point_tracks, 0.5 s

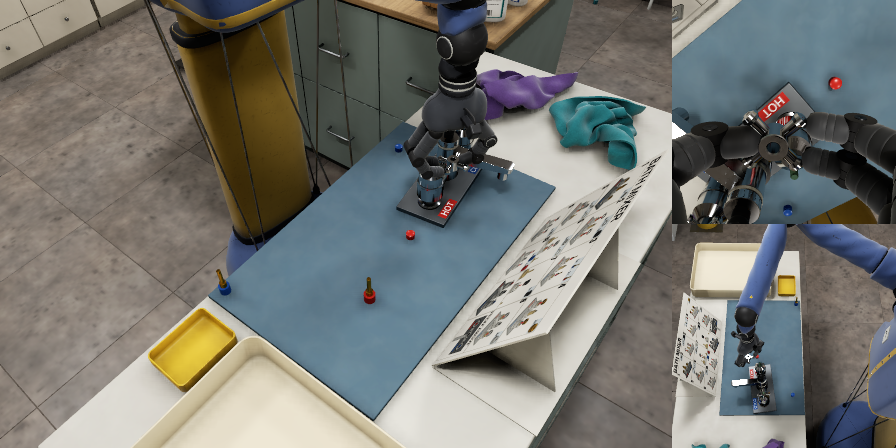R 211 -106 1053, 7 67 74, -97 21 -9, 30, tips 0 -28 158, 15 25 160, -15 25 160. Camera 885, -7 -67 -74
0: (452.9, 114.7, 0.964)
1: (460.4, 163.8, 1.055)
2: (434.6, 169.1, 1.050)
3: (0.000, -0.028, 0.158)
4: (0.015, 0.025, 0.160)
5: (-0.015, 0.025, 0.160)

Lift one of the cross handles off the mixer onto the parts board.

0: (464.7, 167.9, 1.006)
1: (467.6, 211.6, 1.096)
2: (450.1, 215.4, 1.093)
3: (0.000, -0.021, 0.155)
4: (0.015, 0.019, 0.157)
5: (-0.015, 0.019, 0.158)
